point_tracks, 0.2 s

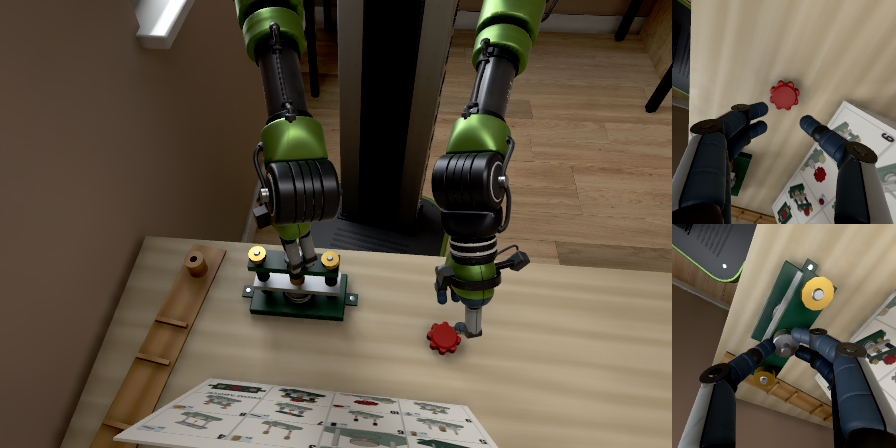R -70 46 773, 1 60 80, 47 71 -53, 18, tips 0 -18 145, 12 16 146, -12 18 147. L 186 135 745, 2 59 80, 18 79 -59, 35, tips 0 26 145, 12 -26 147, -12 -26 147. Base. Camera 1542, -2 -59 -80
0: (284.5, 205.2, 0.676)
1: (286.9, 243.2, 0.783)
2: (296.7, 260.4, 0.763)
3: (0.000, -0.018, 0.145)
4: (0.012, 0.016, 0.146)
5: (-0.012, 0.018, 0.147)
10: (470.3, 270.2, 0.648)
11: (460.2, 326.0, 0.729)
12: (448.6, 294.4, 0.761)
13: (0.000, 0.026, 0.145)
14: (0.012, -0.026, 0.147)
15: (-0.012, -0.026, 0.147)
base: (0.000, 0.000, 0.000)

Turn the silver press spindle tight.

0: (284.1, 205.0, 0.677)
1: (288.3, 246.5, 0.779)
2: (294.6, 256.7, 0.767)
3: (0.000, 0.010, 0.131)
4: (0.012, -0.004, 0.137)
5: (-0.012, -0.007, 0.137)
10: (470.0, 270.1, 0.648)
11: (460.0, 326.1, 0.728)
12: (448.4, 294.3, 0.761)
14: (0.012, -0.025, 0.147)
15: (-0.012, -0.026, 0.146)
